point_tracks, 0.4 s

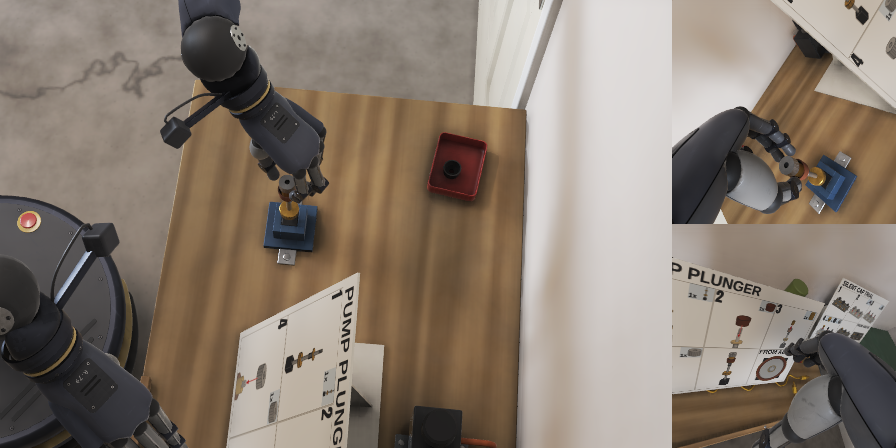R -202 191 1058, -1 40 92, 77 59 -25, 96, tips 15 -12 123, 21 106 124, 4 106 125, -13 107 122, -28 104 102. L -63 -55 1345, -2 40 92, -83 -52 21, 24, tips 15 -27 124, 24 -66 125, 6 -67 125, -9 -40 65, -21 -39 59. Base. Camera 1360, 1 -40 -92
0: (110.7, 383.1, 0.948)
1: (91.8, 377.8, 1.072)
2: (175.1, 451.9, 1.043)
3: (0.015, -0.012, 0.123)
4: (0.021, 0.106, 0.124)
5: (0.004, 0.106, 0.125)
6: (-0.013, 0.107, 0.122)
7: (-0.028, 0.104, 0.102)
10: (282.5, 135.5, 1.235)
11: (271.2, 171.1, 1.350)
12: (299.6, 189.0, 1.340)
13: (0.015, -0.027, 0.124)
14: (0.024, -0.066, 0.125)
15: (0.006, -0.067, 0.125)
16: (-0.009, -0.040, 0.065)
17: (-0.021, -0.039, 0.059)
base: (0.000, 0.000, 0.000)

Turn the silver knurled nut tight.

0: (111.4, 383.8, 0.948)
1: (92.5, 378.3, 1.073)
2: (175.7, 452.4, 1.044)
10: (281.7, 136.6, 1.234)
11: (272.5, 183.0, 1.343)
12: (298.4, 179.2, 1.345)
13: (0.015, -0.032, 0.124)
14: (0.024, -0.061, 0.125)
15: (0.006, -0.060, 0.125)
16: (-0.009, -0.040, 0.066)
17: (-0.021, -0.039, 0.060)
